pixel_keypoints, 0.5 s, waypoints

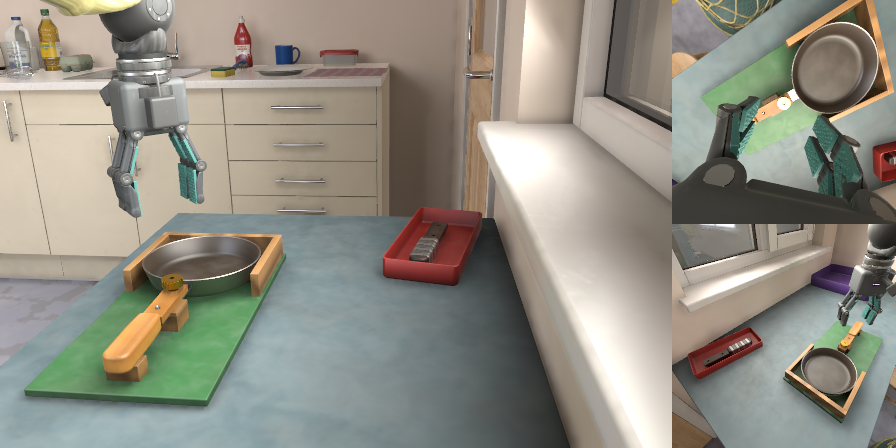R -226 -37 801, 3 94 34, 80 -22 55, 70. Camera 409, -3 -94 -33

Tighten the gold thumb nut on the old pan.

done
